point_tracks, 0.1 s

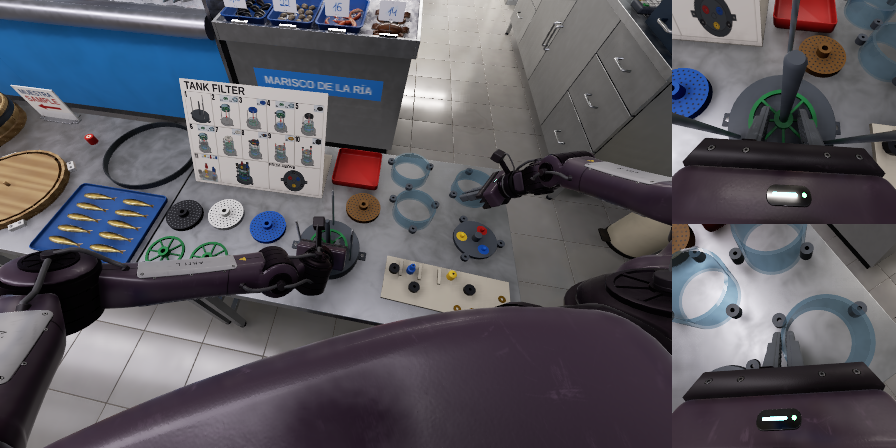R 392 -84 840, -43 11 90, 65 -64 40, 7. L -21 49 741, 13 -23 97, 98 16 -9, 40. Base. Head -17 58. Camera 711, 0 -52 -85
0: (503.8, 185.7, 0.732)
1: (462.9, 197.7, 0.834)
2: (467.2, 192.3, 0.845)
10: (318.9, 257.1, 0.625)
11: (338.1, 243.4, 0.738)
12: (316.1, 239.6, 0.743)
base: (0.000, 0.000, 0.000)
head: (-0.295, 1.018)

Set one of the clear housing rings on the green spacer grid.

0: (504.7, 184.3, 0.728)
1: (464.1, 195.7, 0.832)
2: (467.2, 191.7, 0.839)
10: (318.6, 257.9, 0.619)
11: (338.0, 243.9, 0.732)
12: (315.8, 240.1, 0.738)
